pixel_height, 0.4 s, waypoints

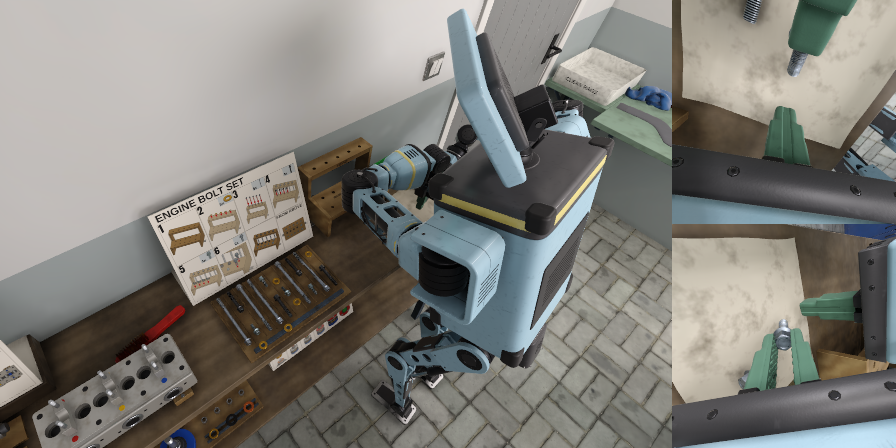R 411 938 987, -48 67 -57, -49 -74 -46, 16. L 357 962 919, 1 100 0, 76 -1 -65, 0. Base. Camera 1002, 5 76 65, 100 -7 0

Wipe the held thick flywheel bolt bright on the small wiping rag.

R432188054500500500485 L418205033500500500501 B500500500
